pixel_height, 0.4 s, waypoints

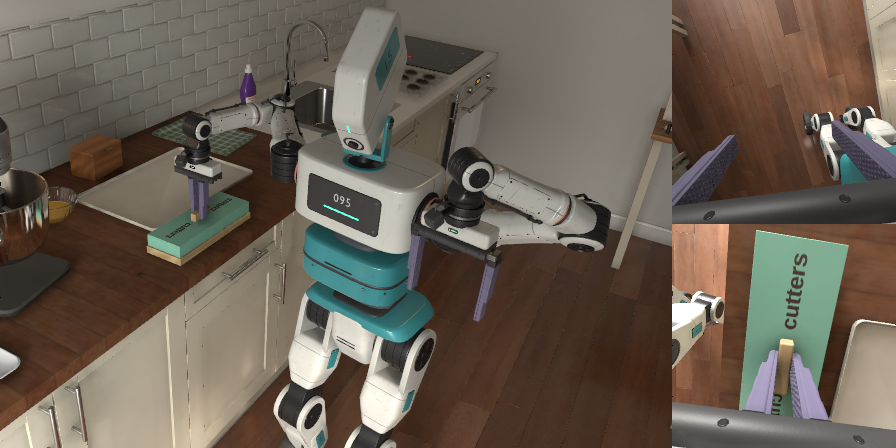R -313 942 1656, 0 100 0, -88 0 48, 17. L 258 707 994, 0 100 0, -80 0 59, 128. Base. Camera 1017, 4 50 87, 100 -8 0

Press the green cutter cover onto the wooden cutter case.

R198213071500500500491 L444296310 B500500500
